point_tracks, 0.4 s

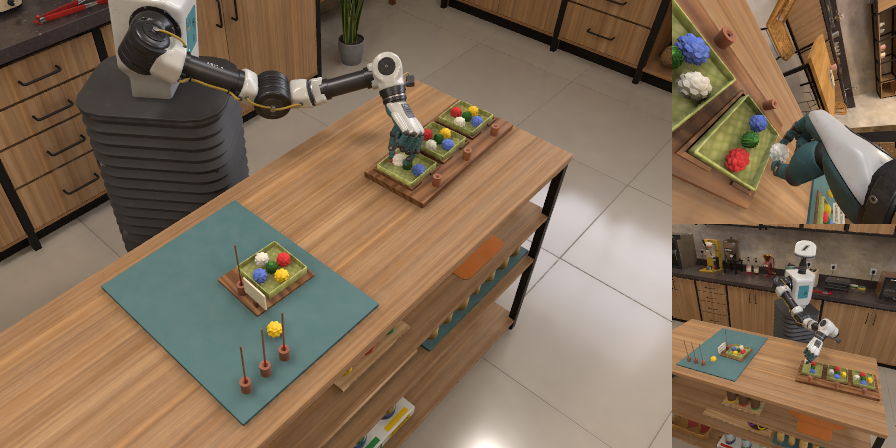R 161 -168 1602, -27 87 41, 76 46 -46, 14, tips 15 26 124, 16 66 125, 6 44 64, -10 42 58, -21 41 53. Base. Camera 1095, 0 -71 -71
0: (414.2, 111.8, 1.552)
1: (393.4, 153.8, 1.609)
2: (404.2, 159.3, 1.594)
3: (0.015, 0.026, 0.124)
4: (0.016, 0.066, 0.125)
5: (0.006, 0.044, 0.064)
6: (-0.010, 0.042, 0.058)
7: (-0.021, 0.041, 0.053)
base: (0.000, 0.000, 0.000)

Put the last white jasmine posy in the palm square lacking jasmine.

0: (414.1, 122.1, 1.577)
1: (395.7, 164.0, 1.632)
2: (401.9, 167.3, 1.623)
3: (0.016, 0.034, 0.123)
4: (0.016, 0.059, 0.124)
